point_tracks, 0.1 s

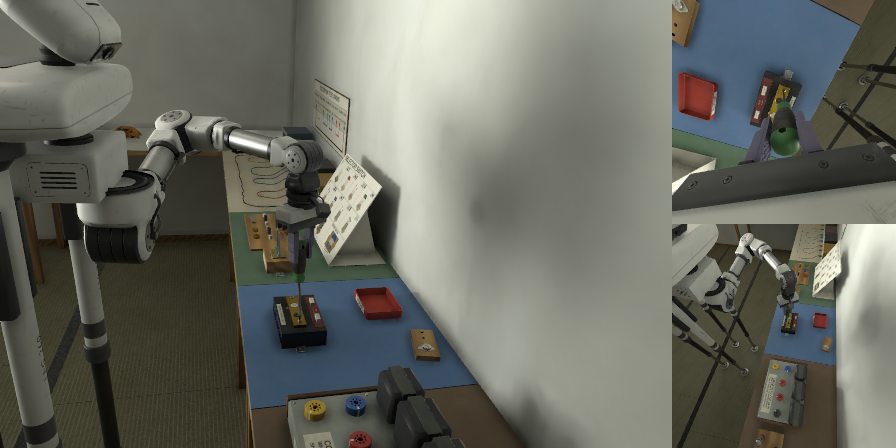R -79 69 1124, -5 93 36, -68 23 -70, 31. Base. Camera 709, 7 -93 -37
0: (301.2, 203.3, 1.081)
1: (307.9, 250.9, 1.142)
2: (291.2, 257.1, 1.106)
base: (0.000, 0.000, 0.000)

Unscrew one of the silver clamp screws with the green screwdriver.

0: (301.0, 204.5, 1.079)
1: (302.2, 251.6, 1.141)
2: (296.3, 258.9, 1.103)
